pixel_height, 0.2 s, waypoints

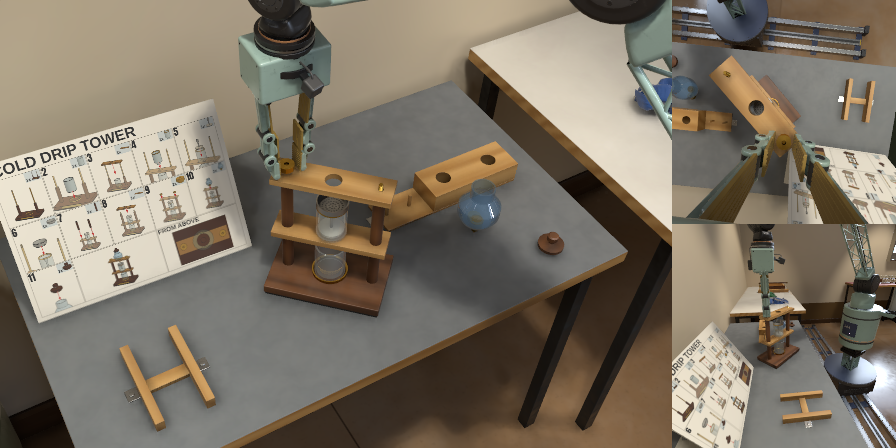R -54 982 1042, 0 100 0, -88 0 -47, 35. Base. Camera 1275, 2 74 67, 100 -3 0

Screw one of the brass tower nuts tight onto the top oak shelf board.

R285158294500507500487 B500500500
